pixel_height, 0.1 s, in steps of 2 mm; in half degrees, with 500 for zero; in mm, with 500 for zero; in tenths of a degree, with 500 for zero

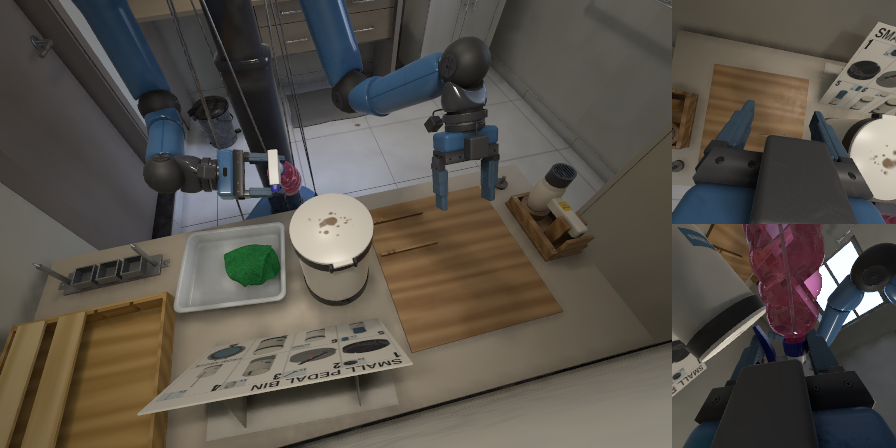R -143 473 446, 97 22 14, -2 -48 88, 60. L 219 448 353, 12 82 -56, -98 0 -21, 80. Base. Camera 1560, -4 83 56, 100 5 0

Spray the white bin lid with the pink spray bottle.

R296162550509496500499 L464197556 B500500500
